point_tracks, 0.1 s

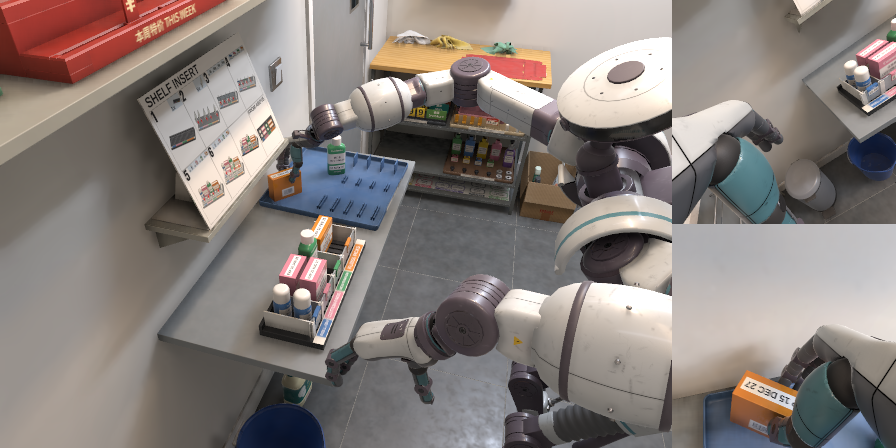R -157 -164 1688, -22 86 47, -56 -50 66, 35, tips 22 30 153, 30 85 154, 5 85 154. L 75 256 837, 0 80 61, 95 20 -26, 119, tips 22 14 152, 30 -130 154, 6 -130 154. Base. Camera 972, 0 -80 -61
0: (293.5, 138.1, 1.631)
1: (291.1, 176.2, 1.669)
2: (282.8, 168.8, 1.706)
3: (0.022, 0.030, 0.153)
4: (0.030, 0.085, 0.154)
5: (0.005, 0.085, 0.154)
10: (385.9, 331.6, 0.764)
11: (424.3, 393.4, 0.819)
12: (340.8, 369.7, 0.855)
13: (0.022, 0.014, 0.152)
14: (0.030, -0.130, 0.154)
15: (0.006, -0.130, 0.154)
base: (0.000, 0.000, 0.000)

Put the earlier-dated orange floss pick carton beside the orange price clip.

0: (293.4, 136.9, 1.629)
1: (289.7, 174.0, 1.672)
2: (283.9, 168.9, 1.698)
3: (0.023, 0.046, 0.150)
4: (0.030, 0.076, 0.152)
5: (0.006, 0.079, 0.153)
